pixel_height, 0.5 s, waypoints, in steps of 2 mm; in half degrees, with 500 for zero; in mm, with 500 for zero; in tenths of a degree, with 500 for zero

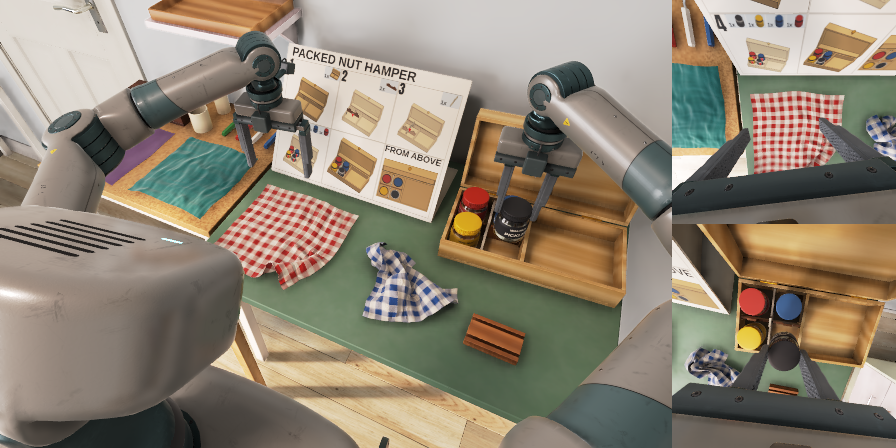R 318 634 586, 0 100 0, 92 -1 -40, 55. L -162 642 753, 0 100 0, 94 0 -33, 128. Base. Camera 1569, -4 75 66, 100 5 0

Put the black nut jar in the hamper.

R509224443500500500490 L278164463500500500500 B500500500
